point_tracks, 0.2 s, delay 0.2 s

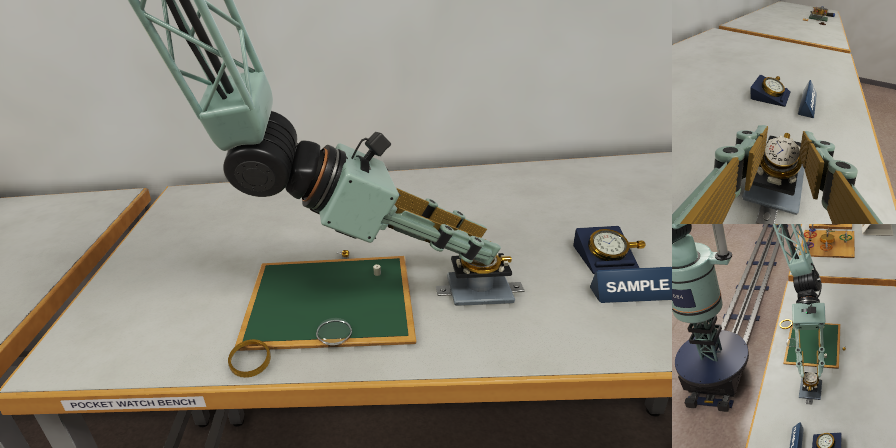R 206 24 740, 90 34 28, 9 47 -88, 45. Camera 489, -9 -87 -48
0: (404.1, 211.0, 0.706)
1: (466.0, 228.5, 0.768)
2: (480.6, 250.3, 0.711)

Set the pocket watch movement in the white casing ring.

0: (404.5, 213.1, 0.709)
1: (466.3, 231.9, 0.769)
2: (479.8, 252.9, 0.715)
